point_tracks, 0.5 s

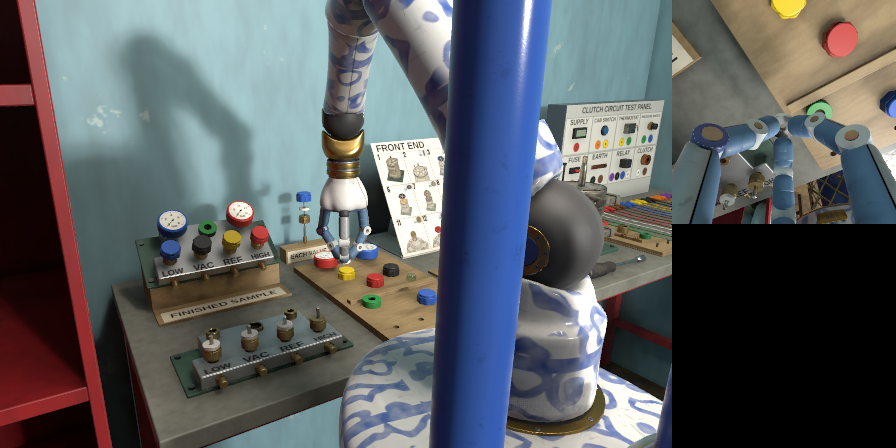R 16 56 906, 2 96 29, 86 13 -49, 10, tips 0 -13 145, 11 6 145, -12 6 145. Base. Camera 407, -1 -96 -29
0: (342.7, 190.4, 0.871)
1: (336.5, 251.4, 0.914)
2: (350.6, 254.1, 0.899)
3: (0.000, -0.013, 0.145)
4: (0.011, 0.006, 0.145)
5: (-0.012, 0.006, 0.145)
base: (0.000, 0.000, 0.000)

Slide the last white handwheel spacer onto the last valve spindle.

0: (320.6, 204.5, 0.763)
1: (317.5, 273.9, 0.802)
2: (327.9, 276.0, 0.793)
3: (0.000, -0.007, 0.142)
4: (0.003, 0.001, 0.140)
5: (-0.003, 0.002, 0.140)
